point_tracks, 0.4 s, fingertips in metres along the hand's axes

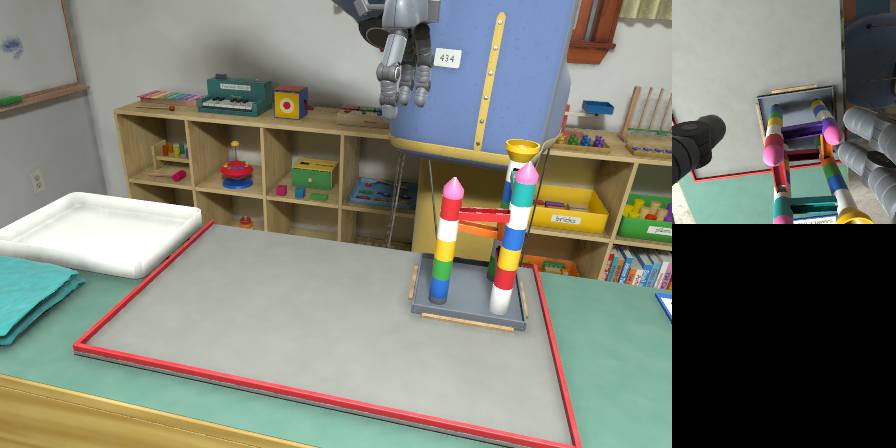R 109 -205 804, 0 89 45, 43 -41 80, 92, tips 0 -58 177, 15 57 178, -15 57 178. Base. Camera 548, 3 -90 -44
0: (405.7, 21.5, 0.750)
1: (389.2, 106.8, 0.759)
2: (411.2, 93.1, 0.849)
3 thumb: (0.000, -0.058, 0.177)
4 index: (0.015, 0.057, 0.178)
5 middle: (-0.015, 0.057, 0.178)
base: (0.000, 0.000, 0.000)

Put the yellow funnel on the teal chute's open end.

0: (395.6, 21.0, 0.748)
1: (378.5, 106.4, 0.756)
2: (401.7, 93.0, 0.847)
3 thumb: (0.000, -0.058, 0.176)
